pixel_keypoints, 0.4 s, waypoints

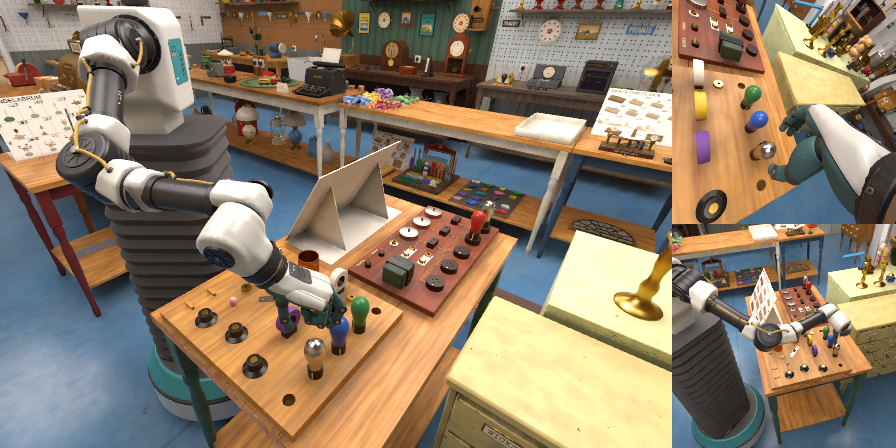R -47 169 601, -2 85 52, 98 -7 16, 55, tips 15 12 124, 24 81 125, 6 81 125, -10 40 66, -21 39 60. Base. Camera 597, 1 -86 -51

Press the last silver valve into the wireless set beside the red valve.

R477566512455650509500642510t500498500i500502500m500502500r500500499l500500500 B500500500
